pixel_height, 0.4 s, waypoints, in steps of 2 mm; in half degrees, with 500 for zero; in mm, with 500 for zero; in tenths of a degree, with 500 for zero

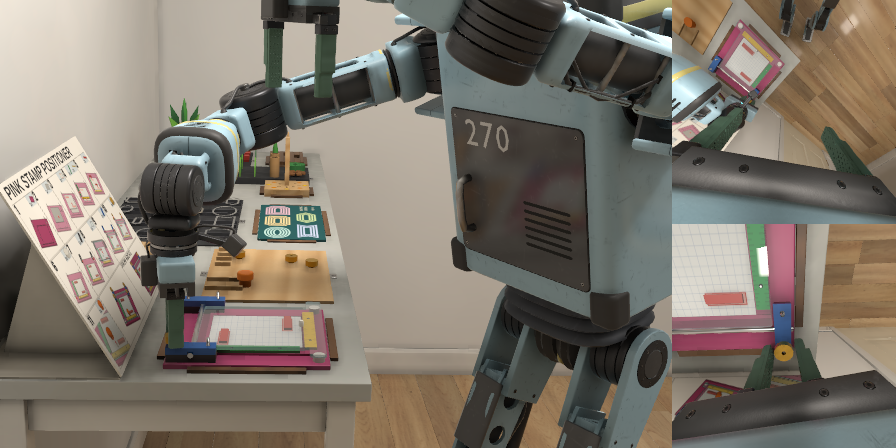R -210 458 1127, 0 100 0, 26 0 -97, 30. L -45 97 1072, 0 100 0, 55 0 -84, 110. Base. Camera 1325, 1 25 97, 100 -4 0

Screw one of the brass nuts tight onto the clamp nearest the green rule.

R174333433500395500500 L296082614 B500500500
